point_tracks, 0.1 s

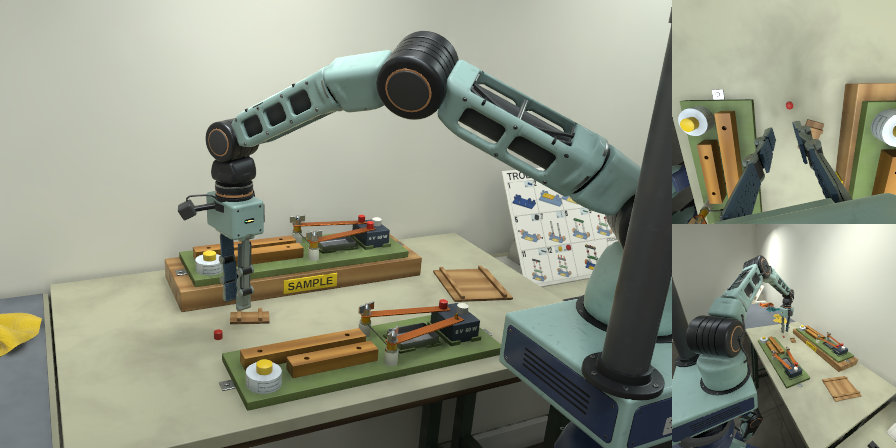R -177 123 1184, -3 94 35, -62 -29 73, 33. Base. Camera 627, 4 -94 -35
0: (234.2, 229.4, 1.142)
1: (243.4, 297.9, 1.164)
2: (228.2, 286.8, 1.203)
base: (0.000, 0.000, 0.000)

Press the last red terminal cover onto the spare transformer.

0: (219.8, 239.5, 1.146)
1: (228.6, 307.4, 1.169)
2: (213.6, 295.9, 1.208)
